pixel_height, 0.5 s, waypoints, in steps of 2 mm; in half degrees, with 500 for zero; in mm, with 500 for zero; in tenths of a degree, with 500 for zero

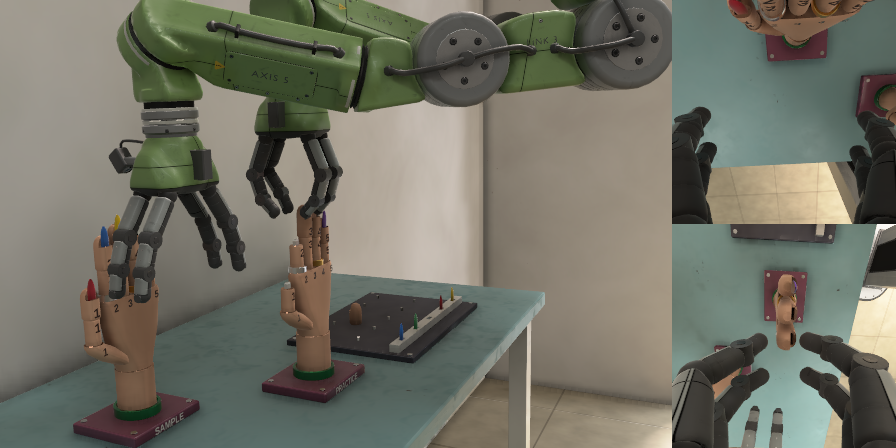R -56 131 947, 0 100 -1, 92 0 -40, 28, tips 19 -22 147, 18 22 147, -18 23 146, -18 -23 146. L -175 178 782, 1 100 0, 54 0 84, 126, tips 18 74 147, 18 -74 147, -18 -74 147, -18 74 147. Base. Camera 1185, -1 16 99, 100 3 0

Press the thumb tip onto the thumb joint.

R309187534501438500499t500500500i500500500m500500500r500501500 L181271504 B500500500
